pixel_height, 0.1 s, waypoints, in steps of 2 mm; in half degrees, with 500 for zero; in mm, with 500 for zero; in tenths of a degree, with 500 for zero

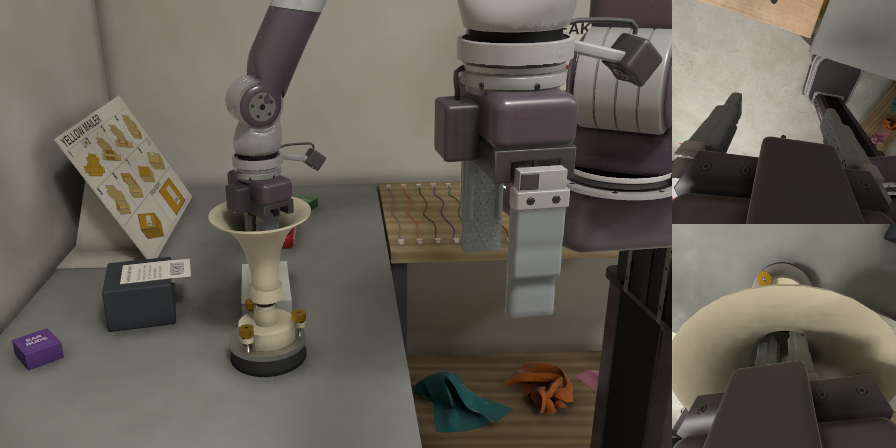R -116 412 957, -1 100 1, -63 -1 78, 14. L 109 204 451, 1 100 0, -10 0 100, 94. Base. Camera 1399, -1 36 93, 100 3 0

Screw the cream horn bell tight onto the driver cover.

R262255494499500500516 L502261598500500501500 B500500500
